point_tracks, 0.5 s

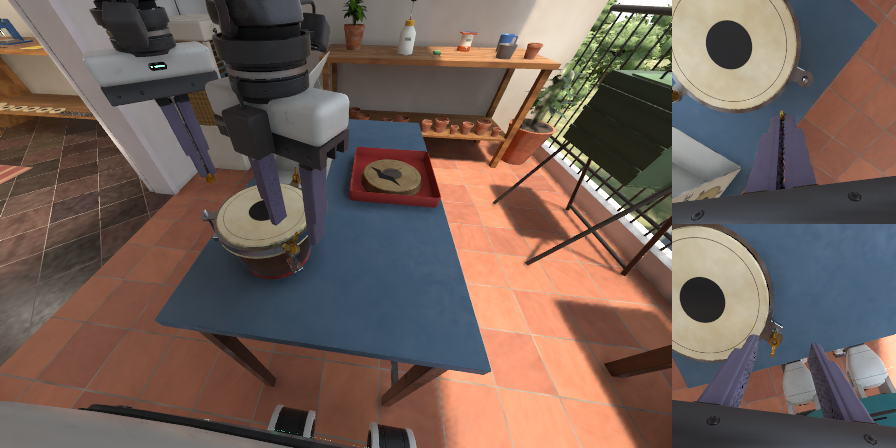R -55 -1 310, 0 69 72, 84 39 -37, 57. L -230 -100 393, -1 68 73, -80 43 -41, 3. Base. Head 8 46. Camera 405, 0 -69 -72
0: (280.3, 138.7, 0.223)
1: (274.6, 212.0, 0.324)
2: (318.1, 233.6, 0.296)
10: (167.2, 89.4, 0.306)
11: (197.0, 168.1, 0.388)
12: (210.8, 163.8, 0.398)
base: (0.000, 0.000, 0.000)
head: (0.140, 0.803)

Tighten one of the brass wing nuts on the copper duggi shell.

0: (390.4, 135.0, 0.210)
1: (332.0, 205.6, 0.321)
2: (423.1, 244.7, 0.272)
10: (151.5, 118.8, 0.275)
11: (188.2, 197.7, 0.357)
12: (201.4, 193.1, 0.365)
